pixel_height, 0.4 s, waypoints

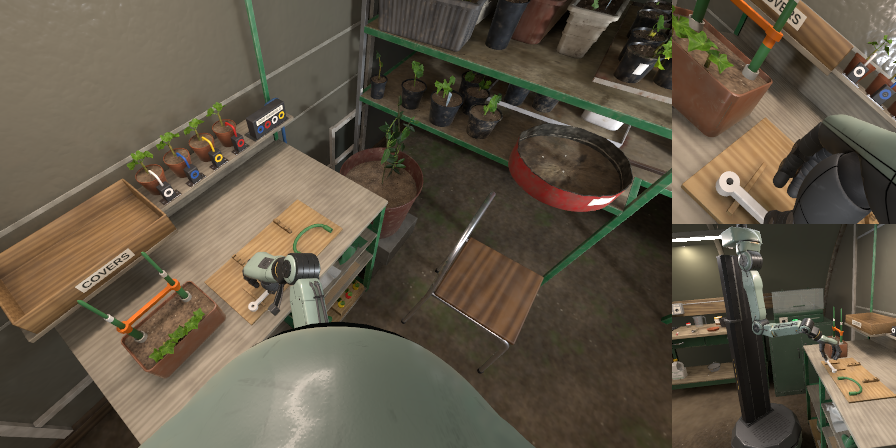R -211 855 389, -7 100 5, -86 -9 50, 26, tips 19 33 148, 28 78 150, 5 79 149, -16 79 145. Base. Camera 929, 0 81 58, 100 0 0

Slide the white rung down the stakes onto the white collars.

R265291031500501499501t500500500r500500500 B500500500
